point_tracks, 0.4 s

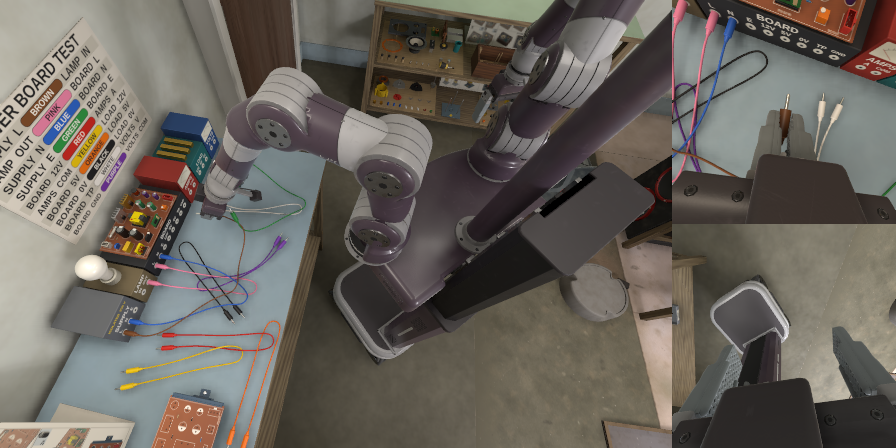R 457 -321 896, -3 44 90, 97 -20 13, 94. L -342 -31 822, -53 35 77, 3 -90 43, 11. Base. Camera 872, 4 -44 -90
0: (514.8, 77.2, 0.789)
1: (474.1, 116.0, 0.889)
2: (509.4, 109.9, 0.904)
10: (217.5, 191.8, 0.729)
11: (208.3, 206.2, 0.828)
12: (205.8, 216.4, 0.815)
base: (0.000, 0.000, 0.000)

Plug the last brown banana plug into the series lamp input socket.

0: (514.9, 77.1, 0.788)
1: (474.2, 115.9, 0.888)
2: (509.5, 109.8, 0.904)
10: (198.5, 220.6, 0.660)
11: (191.2, 233.3, 0.758)
12: (188.7, 240.8, 0.749)
